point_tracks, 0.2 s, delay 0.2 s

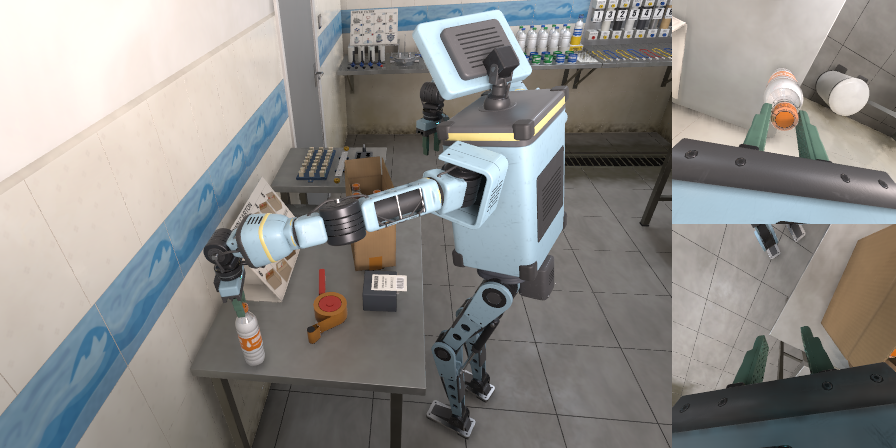R 350 -273 1588, 9 84 54, -83 36 -43, 42. L -257 228 1177, 12 83 55, 7 54 -84, 31. Base. Camera 1044, -7 -83 -56
0: (431.4, 117.0, 1.523)
1: (436.4, 146.3, 1.601)
2: (424.1, 151.1, 1.575)
10: (229.5, 272.9, 1.111)
11: (239.5, 313.4, 1.155)
12: (241.6, 300.2, 1.198)
base: (0.000, 0.000, 0.000)

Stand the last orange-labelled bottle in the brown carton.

0: (431.6, 117.0, 1.523)
1: (436.5, 146.3, 1.601)
2: (424.1, 151.1, 1.575)
10: (227.4, 248.8, 1.081)
11: (237.8, 290.2, 1.129)
12: (239.7, 279.6, 1.165)
